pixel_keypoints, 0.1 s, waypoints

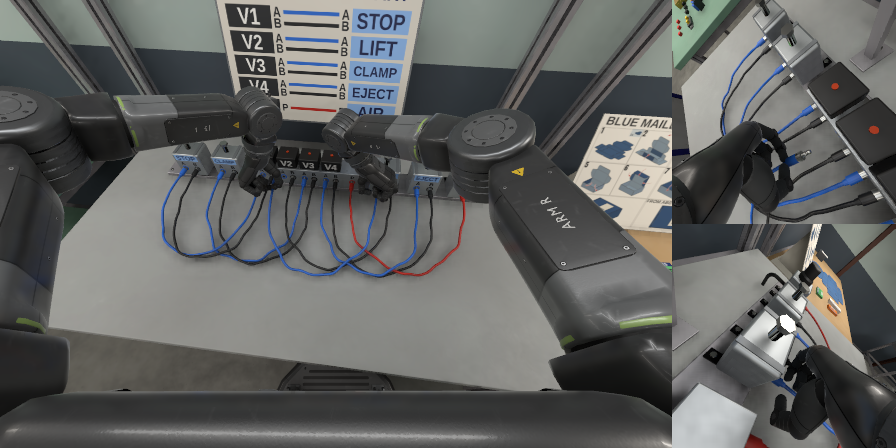R 109 -75 706, -6 62 78, 99 16 -5, 10, tips 18 28 107, 18 64 107, 6 43 73, -10 40 65, -22 39 59. L -160 -85 658, 41 58 71, 91 -20 -36, 0, tips 17 -39 107, 21 -54 109, 6 -46 62, -10 -44 56, -22 -42 51. Base. Head 0 54. Camera 1425, 0 -58 -82

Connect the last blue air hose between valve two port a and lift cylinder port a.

R548404493531455495545459494t500501500i499505501m500500501r500501501l500500500 L408396500443447500433451503t502488493i499512492m500500500r500501499l500500500 B501500500 E499500
